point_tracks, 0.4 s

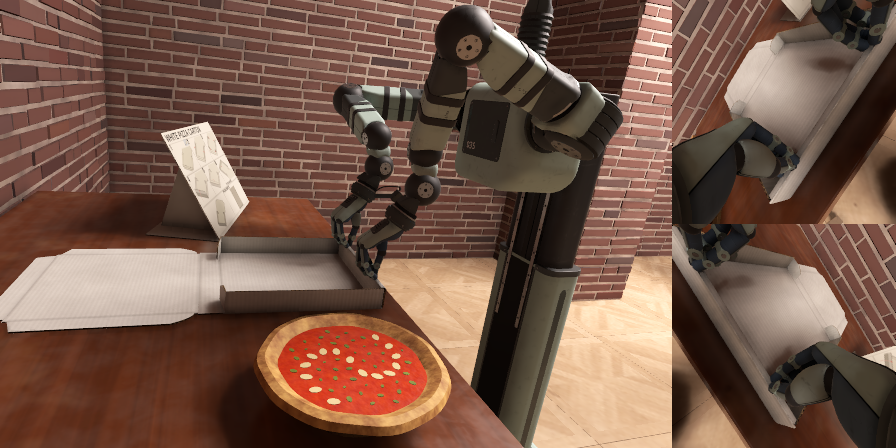R 27 46 1091, 2 94 34, -90 17 -41, 0, tips 13 34 104, 18 43 105, 4 41 104, -10 39 102. L 76 99 932, 2 96 29, 99 -5 11, 0, tips 9 -36 104, 17 -35 103, 4 -43 104, -11 -39 103. Base. Camera 1207, 10 -95 -29
0: (345.4, 194.7, 1.050)
1: (349.7, 241.0, 1.095)
2: (342.5, 242.5, 1.087)
3: (0.013, 0.034, 0.104)
4: (0.018, 0.043, 0.105)
5: (0.004, 0.041, 0.104)
6: (-0.010, 0.039, 0.102)
10: (371.7, 215.0, 0.897)
11: (376.0, 269.8, 0.933)
12: (366.6, 270.4, 0.931)
13: (0.009, -0.036, 0.104)
14: (0.017, -0.035, 0.103)
15: (0.004, -0.043, 0.104)
16: (-0.011, -0.039, 0.103)
base: (0.000, 0.000, 0.000)

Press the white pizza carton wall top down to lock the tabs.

0: (338.4, 181.0, 1.034)
1: (344.5, 228.2, 1.082)
2: (331.6, 230.8, 1.065)
3: (0.013, 0.022, 0.104)
4: (0.017, 0.056, 0.105)
5: (0.003, 0.057, 0.106)
6: (-0.011, 0.057, 0.103)
10: (361.5, 195.9, 0.856)
11: (369.6, 249.5, 0.911)
12: (354.7, 251.9, 0.904)
13: (0.012, -0.023, 0.104)
14: (0.018, -0.055, 0.106)
15: (0.004, -0.056, 0.105)
16: (-0.012, -0.057, 0.104)
